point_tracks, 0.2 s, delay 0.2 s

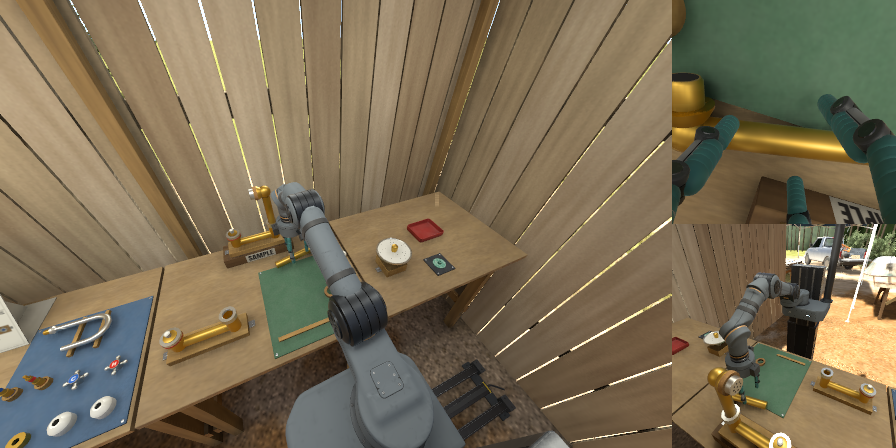R -176 127 1000, 3 75 66, -11 66 -75, 80. Base. Camera 810, 0 -75 -66
0: (291.2, 231.8, 0.921)
1: (298.1, 243.3, 1.037)
2: (292.6, 260.1, 0.962)
base: (0.000, 0.000, 0.000)

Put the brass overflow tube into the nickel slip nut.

0: (290.7, 229.2, 0.912)
1: (289.8, 243.2, 1.020)
2: (300.6, 256.4, 0.957)
base: (0.000, 0.000, 0.001)
